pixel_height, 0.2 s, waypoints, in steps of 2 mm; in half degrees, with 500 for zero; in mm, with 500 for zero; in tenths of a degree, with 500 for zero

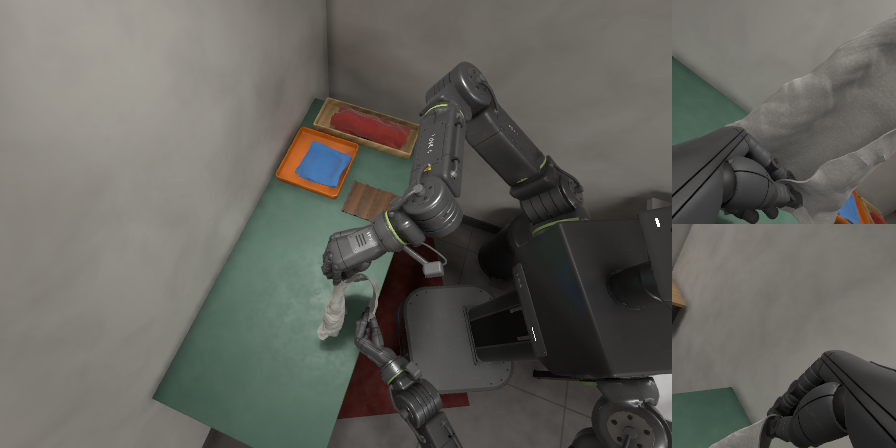R -1 562 138, -30 92 -24, -92 -35 -20, 0, tips 12 32 105, 17 41 105, 4 40 106, -10 39 103, -23 40 92. L 73 783 112, 6 18 98, 99 -17 -3, 0, tips 14 -35 106, 19 -43 106, 5 -40 106, -10 -38 102, -24 -40 92. Base. Camera 1783, 0 92 39, 100 1 0

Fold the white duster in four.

R315281604499500500500t503525489i499487494m499493496r500500500l500500500 L368318505479499506501t501473489i497516493m500507496r500500500l500499500 B500499501
